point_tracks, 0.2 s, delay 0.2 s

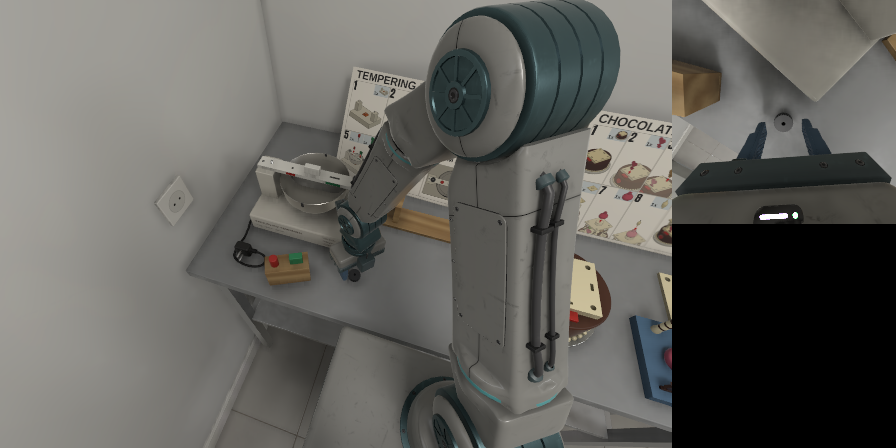R 45 107 748, -1 56 83, 88 -39 26, 50. Base. Camera 719, 0 -56 -83
0: (357.3, 242.6, 0.648)
1: (341.0, 274.6, 0.739)
2: (366.7, 262.0, 0.757)
base: (0.000, 0.000, 0.000)

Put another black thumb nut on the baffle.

0: (356.2, 249.3, 0.670)
1: (341.3, 279.1, 0.761)
2: (364.9, 267.6, 0.779)
